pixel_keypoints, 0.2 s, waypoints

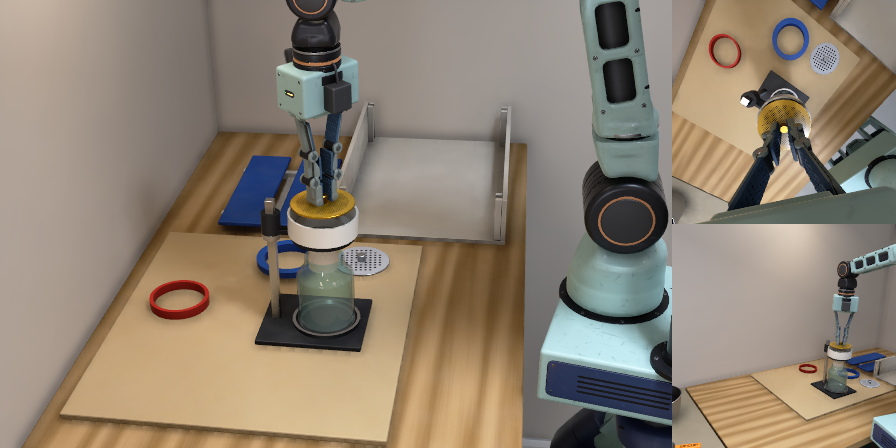R -20 -50 1495, 3 88 48, 76 -32 56, 13. Camera 913, -3 -88 -48

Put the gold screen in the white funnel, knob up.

R482332501478455502492446500
